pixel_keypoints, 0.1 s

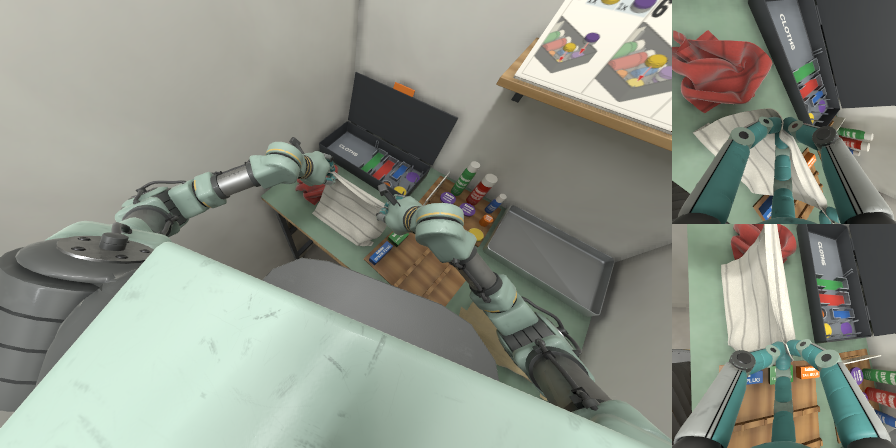R 143 -37 656, -19 -18 96, 95 -28 14, 0, tips 0 -6 147, 9 6 149, -6 2 149. L -17 -163 728, 43 -13 89, 38 -87 -31, 0, tips 0 6 148, 7 -6 149, -6 -6 148. Base. Head 22 60. Camera 1526, 0 -50 -87

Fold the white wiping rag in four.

R572485533541481523563472532t500530478i463478466m538479464 L479416529501406516493434534t500468477i463523465m533522468
